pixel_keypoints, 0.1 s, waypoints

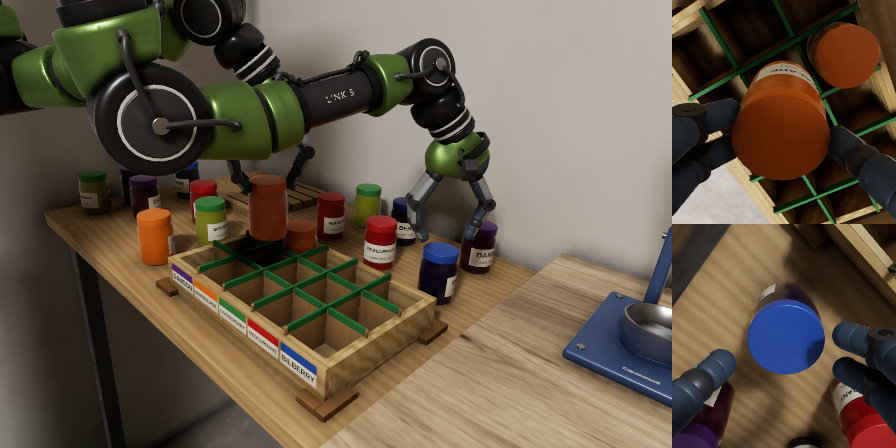R 167 9 687, -5 92 38, -100 -3 -7, 57, tips 0 -38 146, 12 36 146, -12 36 147. L -99 -64 662, -6 92 39, 98 -3 22, 46, tips 0 31 144, 12 -32 146, -12 -32 146. Base. Camera 380, 5 -92 -38

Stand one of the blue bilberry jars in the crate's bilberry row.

R619392502630508501584506502t500500500i500500500m500499500 L432342516451462510416463516t500472490i500524493m500525493 B500501500
